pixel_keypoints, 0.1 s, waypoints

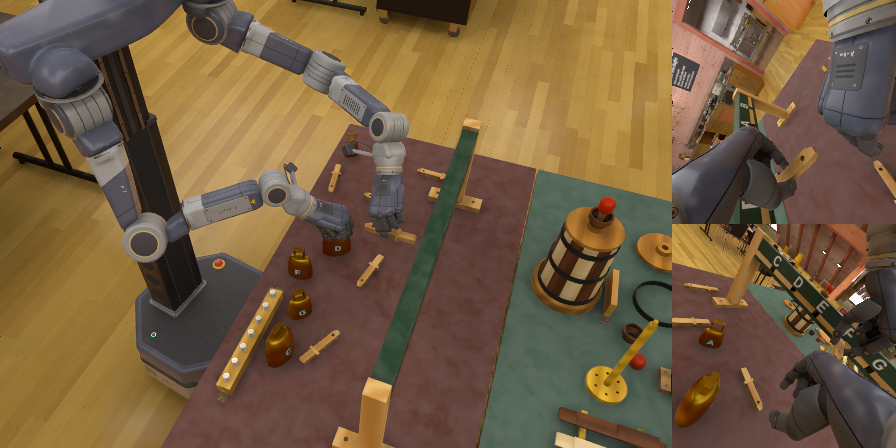R 6 29 1422, 15 65 74, 99 -13 -9, 18, tips 15 24 125, 15 70 126, 6 43 74, -10 40 66, -22 39 60. L 122 13 1322, 28 71 64, 36 -70 62, 5, tips 15 -33 124, 15 -61 126, 7 -45 63, -10 -43 56, -22 -41 51. Base. Camera 1256, 0 -66 -75

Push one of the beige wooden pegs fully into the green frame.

R497467495499517495511515496t500500500i500500500m500500500r500499500l500500500 L541451500554504499551512502t501492498i501508498m500500500r500500500l501501501
